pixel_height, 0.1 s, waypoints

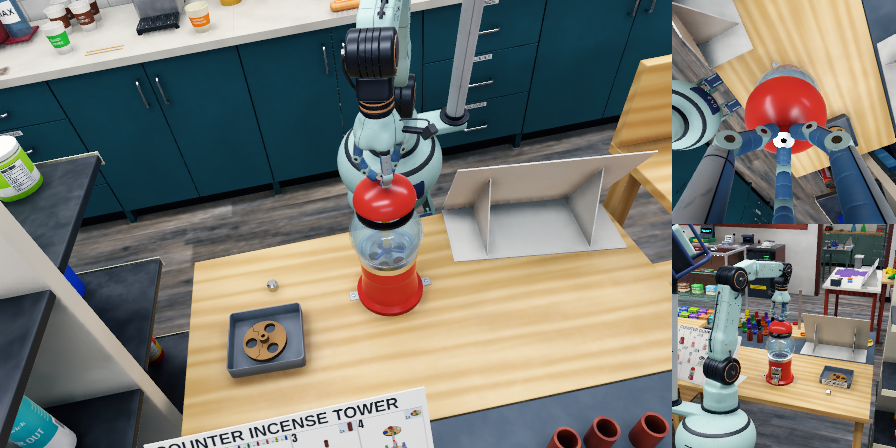R 21 579 700, 2 100 3, -78 3 -63, 16, tips 0 -15 147, 13 8 146, -15 9 147. Base. Camera 939, -8 70 71, 99 12 0

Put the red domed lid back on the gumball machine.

R382178352500500500486t499521489i475487483m527483480 B500500500
